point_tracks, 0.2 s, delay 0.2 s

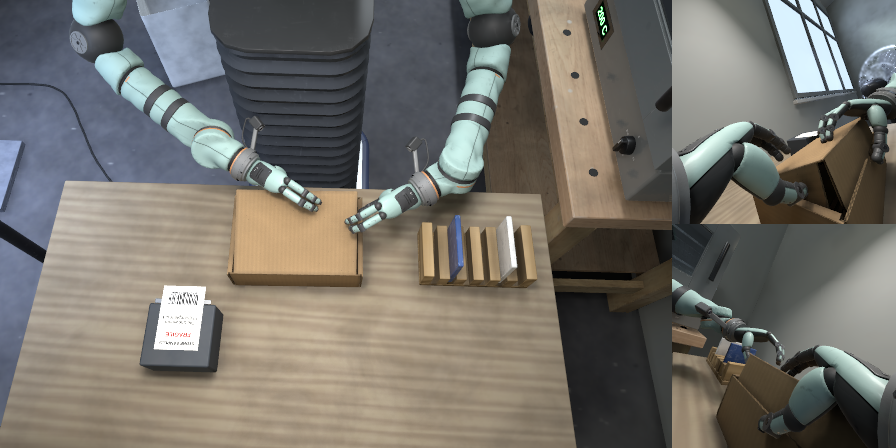R -55 -54 975, 74 39 55, 41 39 -82, 61, tips 10 5 104, 18 77 105, 4 80 105. L 40 -13 946, -75 31 58, 43 -43 79, 41, tips 12 -13 104, 18 -66 105, 3 -66 105. Camera 977, 1 -39 -92
0: (254.5, 166.3, 0.909)
1: (299.1, 187.4, 1.008)
2: (314.2, 202.2, 0.942)
3: (0.010, 0.005, 0.104)
4: (0.018, 0.077, 0.105)
5: (0.004, 0.080, 0.105)
10: (410.8, 193.3, 0.876)
11: (363.0, 209.1, 0.970)
12: (349.9, 222.9, 0.922)
13: (0.012, -0.013, 0.104)
14: (0.018, -0.066, 0.105)
15: (0.003, -0.066, 0.105)

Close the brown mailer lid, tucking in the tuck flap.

0: (257.3, 170.5, 0.941)
1: (300.3, 190.6, 1.040)
2: (314.9, 204.9, 0.975)
3: (0.013, 0.002, 0.104)
4: (0.018, 0.075, 0.105)
5: (0.004, 0.073, 0.104)
10: (422.1, 187.6, 0.842)
11: (371.6, 205.7, 0.936)
12: (360.5, 222.9, 0.888)
13: (0.013, -0.012, 0.104)
